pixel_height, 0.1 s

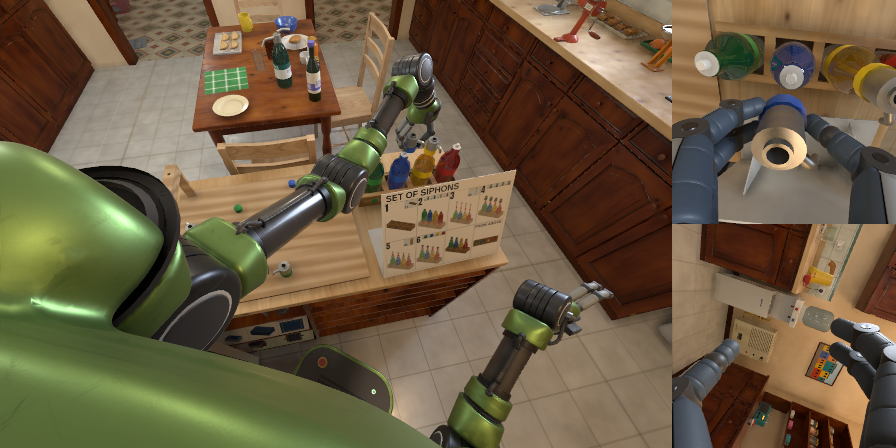R 604 635 164, 94 24 25, 13 -90 41, 80, tips 0 -49 146, 12 48 147, -12 48 147. L 237 565 652, -7 100 -1, 98 7 18, 32, tips 0 25 144, 12 -24 146, -12 -25 146. Base. Camera 835, 0 85 53, 100 0 0

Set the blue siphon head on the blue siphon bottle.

R586304199500500500501t500501500i500501500m500501500 L409146257501500499485t500480493i500516495m500516495 B500500500
